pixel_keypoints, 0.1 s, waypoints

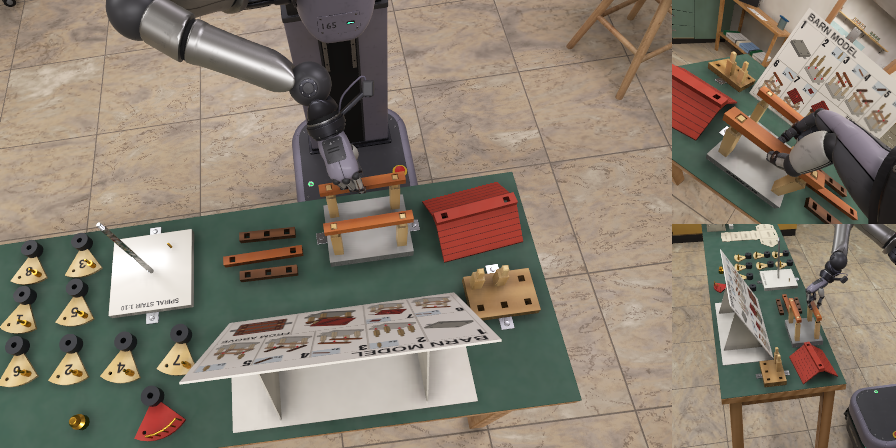R 45 -74 955, 37 39 84, 12 88 -46, 5, tips 13 27 104, 13 52 105, 6 38 53, -8 36 46. Base. Camera 958, -9 -43 -90

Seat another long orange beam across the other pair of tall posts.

R500386500523427501525448498t500495500i500505501m500500500r500500500 B500499500
